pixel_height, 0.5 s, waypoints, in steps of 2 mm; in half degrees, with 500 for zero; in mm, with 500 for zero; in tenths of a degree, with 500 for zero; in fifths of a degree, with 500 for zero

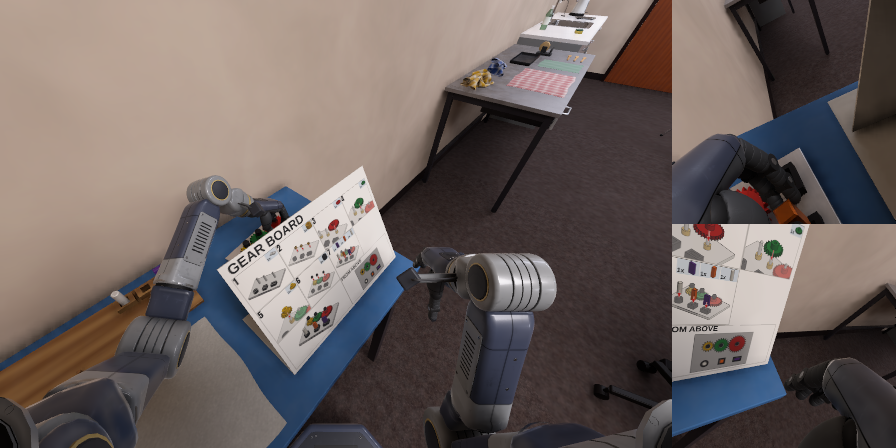R 183 467 272, 0 100 0, 0 0 100, 96, tips 15 -12 123, 21 106 124, 4 106 125, -13 107 122, -28 104 102. L -162 549 500, 17 98 -9, -54 2 -84, 12, tips 16 -33 125, 24 -61 125, 6 -59 125, -10 -43 56, -22 -42 51. Base. Head 0 46. Camera 1477, 0 72 70, 100 0 0

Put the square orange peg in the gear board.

R424286505 L279233462506512500488t500490498i499506498m500505498r500501500l500500500 B500500500
